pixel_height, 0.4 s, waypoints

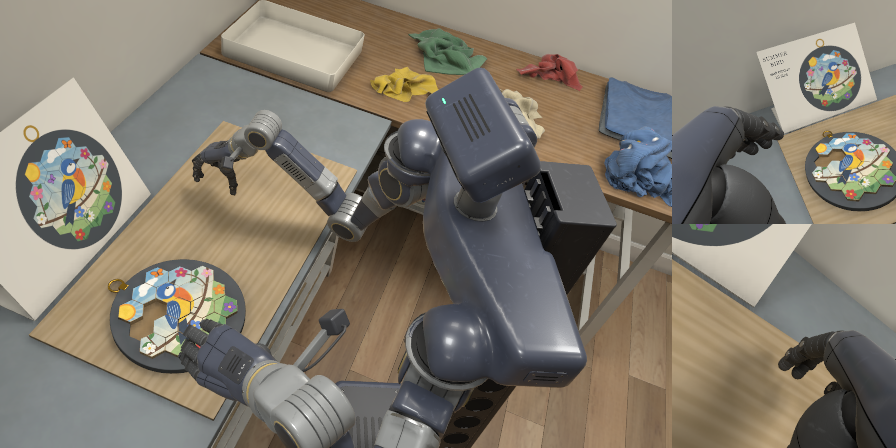R -161 1050 1070, -1 100 -2, -90 0 43, 83, tips 15 -2 124, 24 95 126, 7 96 125, -10 40 66, -22 39 60. L -39 738 429, 1 87 50, 89 21 -39, 96, tips 15 12 123, 21 -106 124, 4 -106 125, -13 -107 122, -28 -104 102. Base. Camera 1122, 10 73 67, 99 -13 0

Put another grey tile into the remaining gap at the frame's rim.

R219150070501568499500t500500500i500500500m500500500r500500500l501500499 L237349385500500500500 B500500500
